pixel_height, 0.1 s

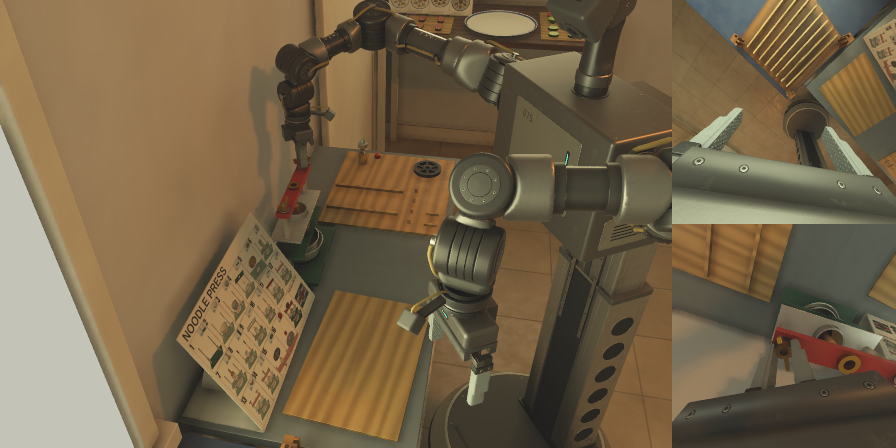R -126 908 1457, 1 100 1, 33 0 -94, 20. L 143 697 570, 0 100 0, -31 0 95, 110. Base. Camera 1168, -2 61 79, 100 4 0

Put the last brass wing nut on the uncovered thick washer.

R301159260500545500480 L454361471 B500500500
